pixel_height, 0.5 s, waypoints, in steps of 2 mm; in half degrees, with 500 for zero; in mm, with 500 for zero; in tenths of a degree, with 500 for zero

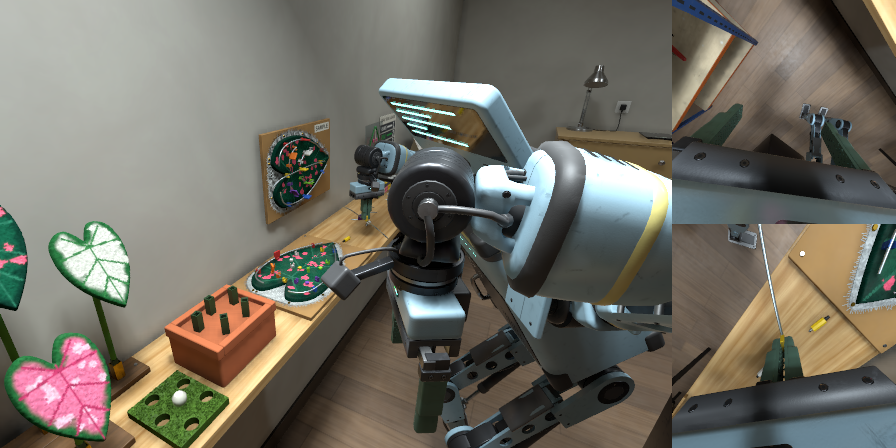R 106 478 1152, 0 100 0, -90 0 -44, 4. L 85 309 296, 0 100 0, -4 0 100, 110. Base. Camera 1390, 0 41 91, 100 0 0

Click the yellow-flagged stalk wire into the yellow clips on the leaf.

R350224456499418500496 L410370540500500500500 B500500500
